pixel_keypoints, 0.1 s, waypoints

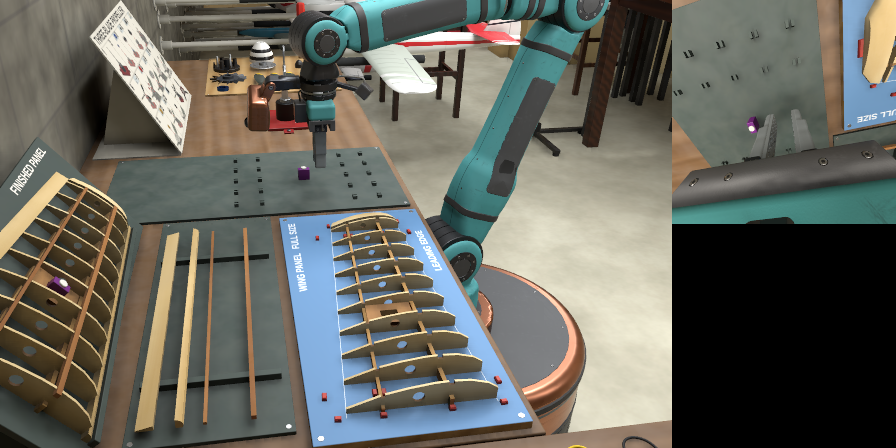R -31 -125 1196, 0 88 47, 14 47 -87, 22. Camera 538, 0 -87 -49

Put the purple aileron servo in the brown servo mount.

R468304541468385542470399540
